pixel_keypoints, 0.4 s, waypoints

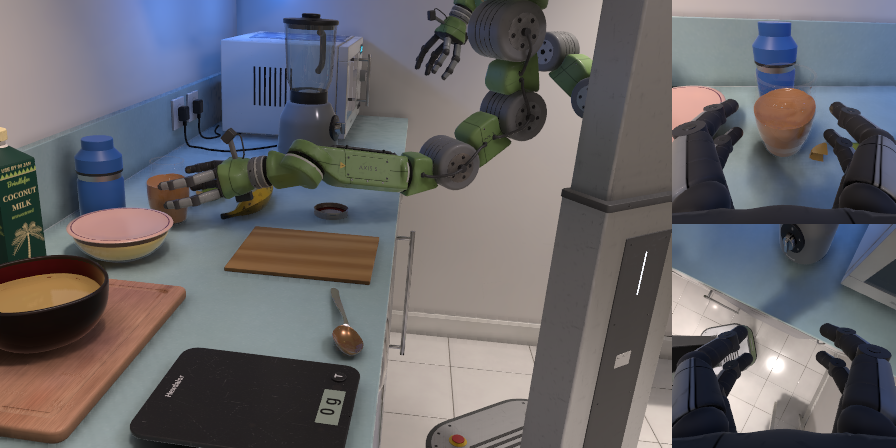R 266 -429 1768, -46 88 15, -34 -33 88, 80, tips 18 -48 147, 18 48 147, -18 48 147, -18 -48 146. L -297 -73 1224, -96 14 24, 18 -33 93, 102, tips 18 59 147, 18 -59 147, -18 -59 147, -18 58 146. Base. Camera 437, 4 -94 -34

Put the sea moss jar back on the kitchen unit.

R615210500604272498585266502t500500499i500500500m500500500r500500500 L427387478380392481355416475t500501500i500500500m500500500r500500500 B500500500
